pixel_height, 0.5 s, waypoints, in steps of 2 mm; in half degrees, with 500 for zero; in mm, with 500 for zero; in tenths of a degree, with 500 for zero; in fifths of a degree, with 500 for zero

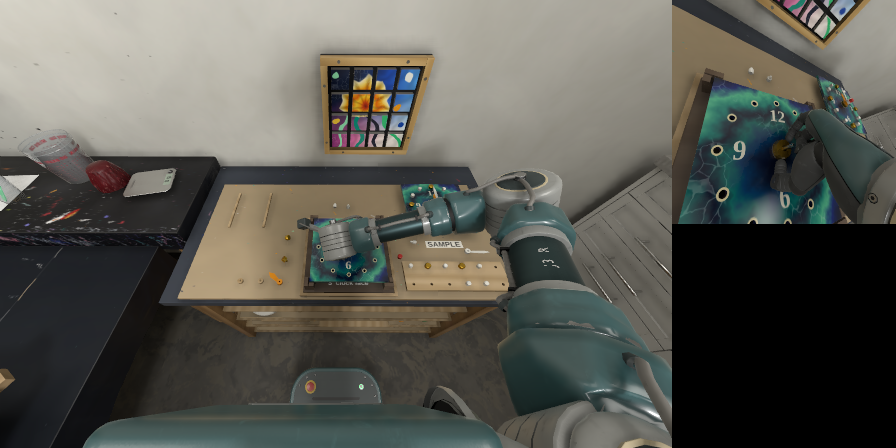R 39 597 344, 0 100 0, 48 1 88, 19, tips 16 23 107, 17 70 108, 6 45 63, -10 42 56, -22 41 51. Base. Head 0 54. Camera 1453, 0 81 59, 100 0 0

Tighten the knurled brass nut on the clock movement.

R348246429501373501499t501500499i500500499m500499510r500498508l501498505 B500500500
